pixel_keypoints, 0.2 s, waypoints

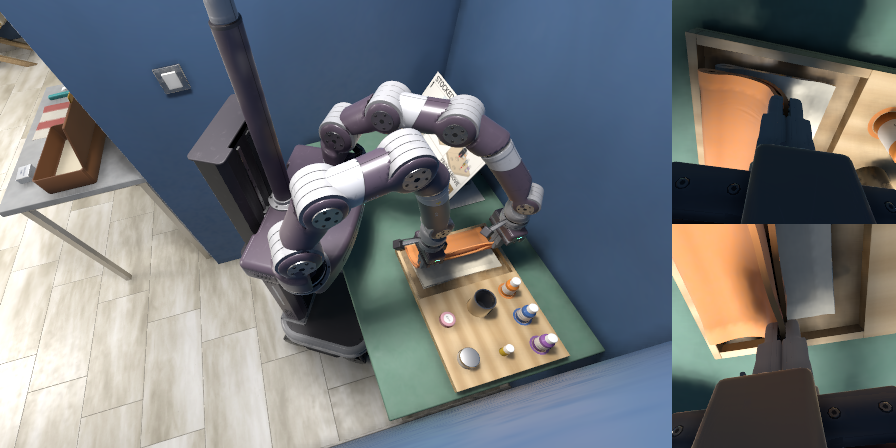R 264 115 967, 9 54 84, 27 80 -54, 5. L 489 56 983, 7 53 84, 27 80 -53, 4. Base. Camera 973, -7 -54 -84

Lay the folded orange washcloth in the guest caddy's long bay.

R594543508586566504589573509 L674509508660542509658536504 B500500500
